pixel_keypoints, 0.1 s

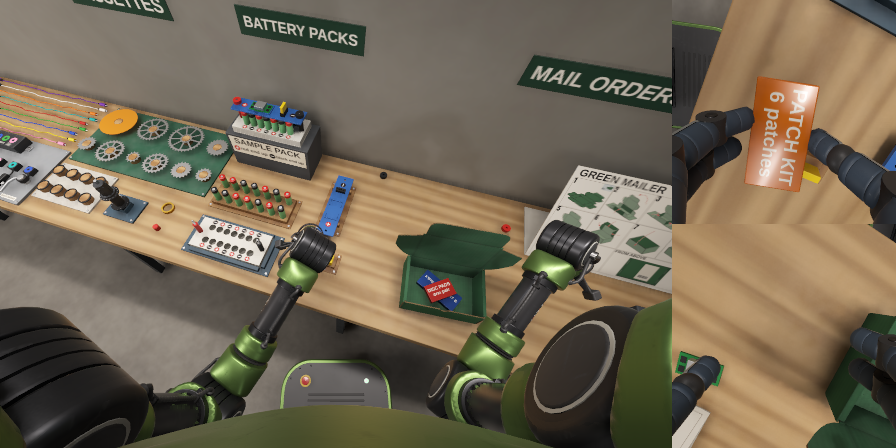R 510 163 736, 6 65 76, -95 27 -15, 89, tips 0 -54 145, 12 53 147, -12 53 147. L -78 104 836, -13 50 86, -4 -86 50, 39, tips 0 23 144, 12 -28 147, -12 -37 146. Base. Head 0 60. Camera 878, 0 -50 -87

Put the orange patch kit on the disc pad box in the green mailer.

R730558501721587500686606501t500499500i500501500m500500500 L498530481495549480496570488t500492498i500514497m500500500 B500500500
